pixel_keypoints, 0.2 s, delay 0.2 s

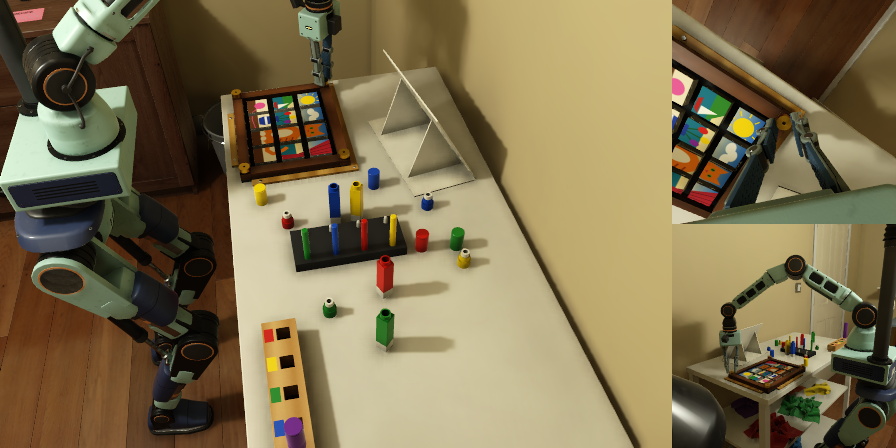R -33 -380 1553, 4 68 73, 52 -64 57, 24. Base. Camera 1730, -4 -68 -73

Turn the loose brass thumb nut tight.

R484211500481276508492275493 B500500500
